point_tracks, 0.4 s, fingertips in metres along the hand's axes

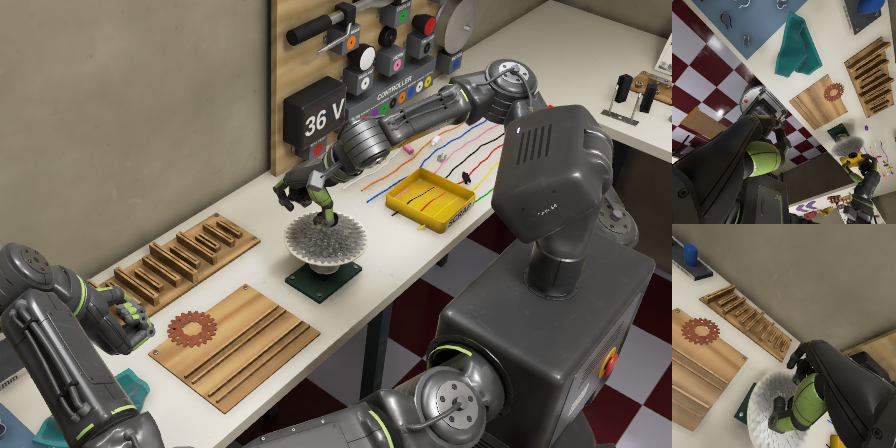R -57 -10 1410, -5 78 63, -80 -41 44, 29, tips 16 17 107, 16 77 107, 6 44 74, -10 41 66, -22 39 60. L -239 95 1040, 64 -28 72, 10 -90 -43, 0, tips 32 -78 94, 29 -110 121, 5 -40 64, -10 -37 59, -22 -38 55. Base. Camera 1067, 5 -77 -63
0: (304.8, 161.4, 1.334)
1: (313.7, 223.2, 1.399)
2: (292.0, 212.0, 1.420)
3 thumb: (0.016, 0.017, 0.107)
4 index: (0.016, 0.077, 0.107)
5 middle: (0.006, 0.044, 0.074)
6 ring: (-0.010, 0.041, 0.066)
7 little: (-0.022, 0.039, 0.060)
10: (70.8, 330.9, 0.954)
11: (151.4, 289.6, 1.036)
12: (151.4, 302.7, 1.045)
13 thumb: (0.032, -0.078, 0.094)
14 index: (0.029, -0.110, 0.121)
15 middle: (0.005, -0.040, 0.064)
16 ring: (-0.010, -0.037, 0.059)
17 little: (-0.022, -0.038, 0.055)
base: (0.000, 0.000, 0.000)

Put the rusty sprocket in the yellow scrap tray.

0: (263.8, 176.9, 1.314)
1: (276.1, 237.0, 1.383)
2: (252.3, 229.7, 1.395)
3 thumb: (0.016, 0.019, 0.107)
4 index: (0.016, 0.076, 0.107)
5 middle: (0.006, 0.044, 0.073)
6 ring: (-0.010, 0.040, 0.065)
7 little: (-0.021, 0.039, 0.060)
10: (69.9, 331.3, 0.954)
11: (150.5, 290.0, 1.036)
12: (150.5, 303.2, 1.045)
14 index: (0.029, -0.109, 0.122)
16 ring: (-0.010, -0.038, 0.059)
17 little: (-0.022, -0.037, 0.055)
